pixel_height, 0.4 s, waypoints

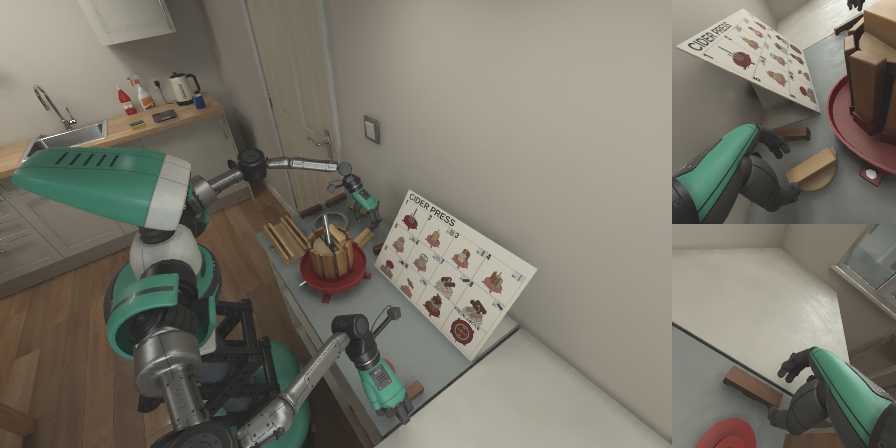R 44 768 276, 7 100 4, 51 0 -86, 44, tips 15 17 124, 24 76 125, 6 77 125, -10 40 66, -21 39 59. L 28 755 887, -6 100 -7, -78 0 63, 43, tips 15 -18 124, 24 -77 125, 7 -76 125, -9 -39 65, -21 -39 59. Base. Camera 831, -7 64 76, 99 11 0

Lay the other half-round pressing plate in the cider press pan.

R393398062500500500499t500500500m500499500r500500500l500500500 L365225064500499500499t500500500i500499499m500500500r500499502l500500500 B500500500
